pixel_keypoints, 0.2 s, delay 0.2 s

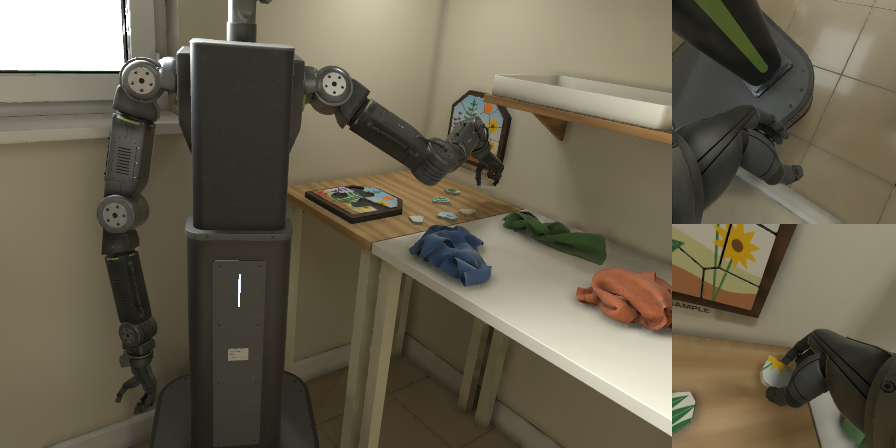R 469 -128 1695, -9 83 55, 100 6 7, 21, tips 13 16 104, 12 63 105, 6 36 54, -8 34 49, -18 33 44. L -521 453 1372, -64 76 10, -75 -58 -32, 40, tips 13 -13 104, 18 -66 105, 3 -66 106, -10 -66 102, -23 -68 92. Base. Camera 1335, 8 -93 -37

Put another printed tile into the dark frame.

R656386498642438498651438498t501509498i501491498m500500499r500501499l500501499 L322714500284759501303774499t500500500r500500500l500501500
